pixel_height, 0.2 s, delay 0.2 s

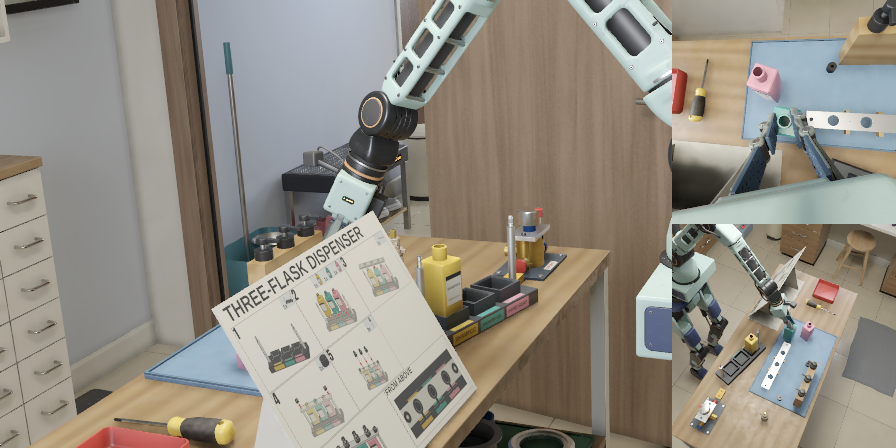R -75 547 1643, -46 88 9, 18 0 98, 23. Base. Camera 694, -2 27 96, 100 8 0

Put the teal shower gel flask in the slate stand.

R333231211500502500478 B500500500
